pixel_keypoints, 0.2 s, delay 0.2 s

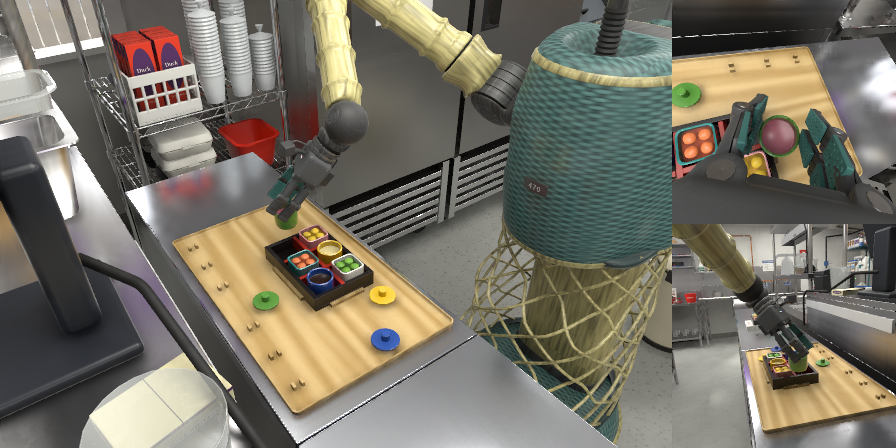R -120 -46 1151, -61 66 43, -5 -58 82, 52. Base. Camera 739, -4 -82 -57

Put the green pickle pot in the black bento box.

R479438454442504470450477466 B500500500
